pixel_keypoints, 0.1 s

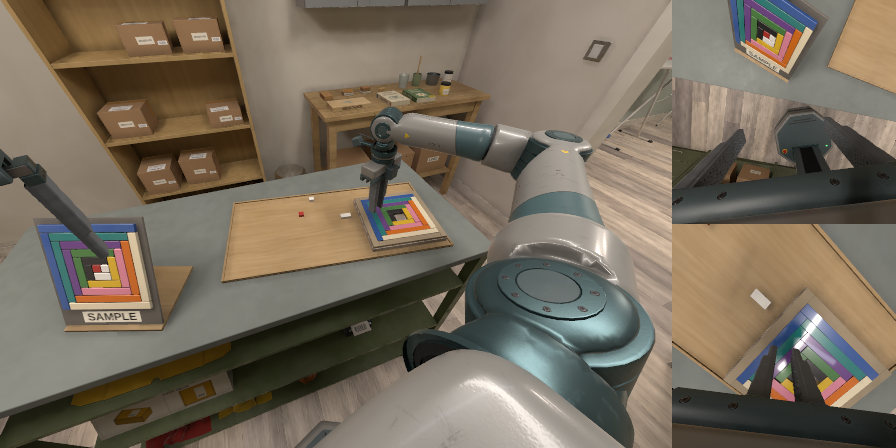R 128 -59 794, 0 72 69, 70 -50 52, 23. L -377 62 305, 0 72 69, 77 -44 46, 128. Base. Head -40 44. Camera 1440, 0 -72 -69

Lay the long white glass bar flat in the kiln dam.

R534422504527476502534465507 L110458500267530500122628501 B500500500
